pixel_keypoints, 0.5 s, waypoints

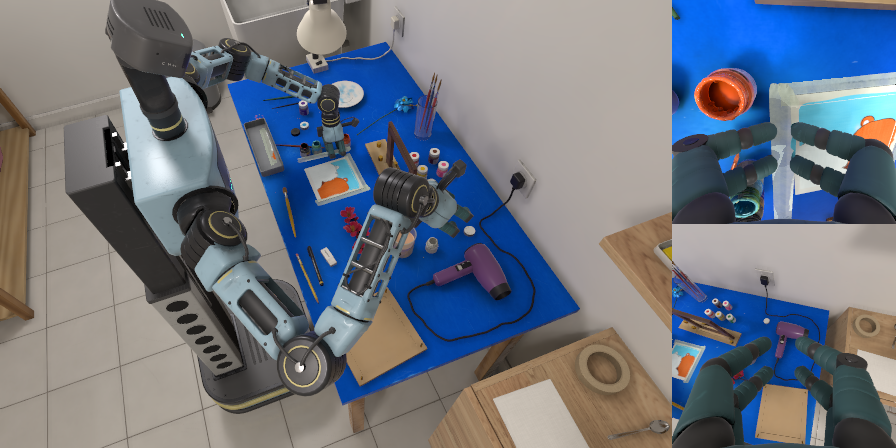R 225 -26 904, 56 11 82, 57 67 -47, 24, tips 19 -20 131, 19 20 131, -19 20 131, -19 -20 131. L -4 -238 1575, 8 66 74, 25 71 -66, 11, tips 19 14 109, 19 -14 108, -19 -14 108, -19 14 109. Base. Camera 1185, -5 -56 -83

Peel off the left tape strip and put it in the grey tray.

R589466500606470498619489501t500500500i500500500m500499500r500500500 L496348480498391490497384484t500499499i500502499m500502499r500499499 B500500500
